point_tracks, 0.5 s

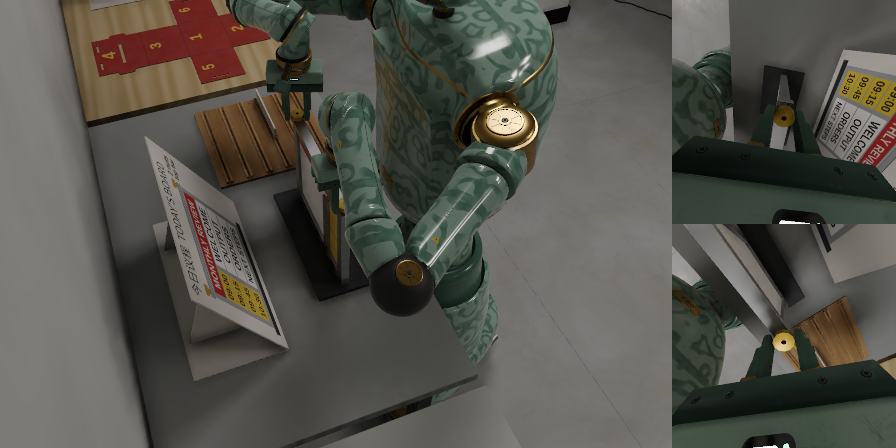R -81 -231 1366, 0 64 77, -100 0 0, 29. L 16 -38 1205, -1 64 77, -95 24 -20, 27. Base. Camera 1155, 0 -64 -77
0: (293.4, 65.0, 1.275)
1: (308.1, 112.5, 1.367)
2: (284.4, 112.5, 1.366)
10: (344.7, 156.0, 1.113)
11: (331.4, 205.5, 1.200)
12: (355.4, 199.7, 1.210)
base: (0.000, 0.000, 0.000)

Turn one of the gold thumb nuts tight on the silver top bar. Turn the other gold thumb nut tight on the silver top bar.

0: (293.2, 65.1, 1.274)
1: (310.1, 111.0, 1.369)
2: (282.4, 114.1, 1.363)
10: (344.5, 156.1, 1.112)
11: (329.4, 208.4, 1.196)
12: (357.1, 197.3, 1.214)
